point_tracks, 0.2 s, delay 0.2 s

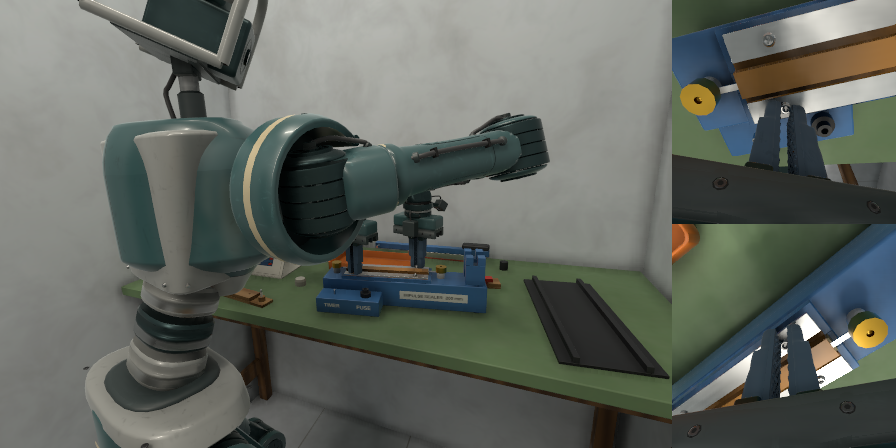R 203 95 852, 5 97 23, 74 12 -67, 8. L 46 108 835, 6 97 23, 74 12 -66, 8. Base. Camera 391, -6 -97 -23
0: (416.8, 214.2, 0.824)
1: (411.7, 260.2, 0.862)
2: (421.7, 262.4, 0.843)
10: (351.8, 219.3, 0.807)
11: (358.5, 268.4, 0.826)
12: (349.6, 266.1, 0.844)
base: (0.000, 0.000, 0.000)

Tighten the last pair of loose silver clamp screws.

0: (417.6, 214.3, 0.822)
1: (414.6, 260.2, 0.861)
2: (420.9, 263.1, 0.838)
10: (351.4, 219.1, 0.810)
11: (355.7, 268.5, 0.826)
12: (351.0, 265.4, 0.849)
